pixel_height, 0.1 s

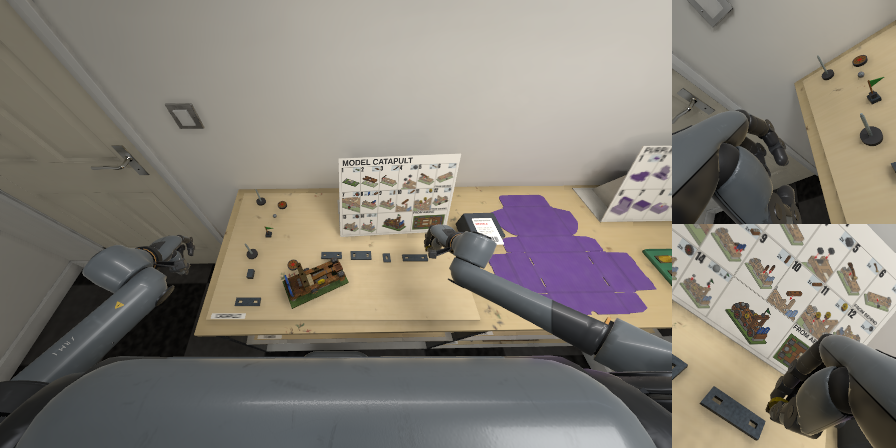R 318 673 361, 0 100 1, 0 -1 100, 0, tips 17 39 123, 24 55 125, 6 56 124, -13 41 58. L -422 590 271, 0 100 0, 27 0 -96, 10, tips 17 -28 108, 26 -65 109, 6 -44 75, -13 -40 66. Base. Head 0 56. Camera 773, 0 83 56, 100 0 0

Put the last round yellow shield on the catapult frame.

R422244128500496500500t503520492i499489496m500492496r500500500 L188260183500500500501t500501500i500500500m500500499r500500500 B500500500
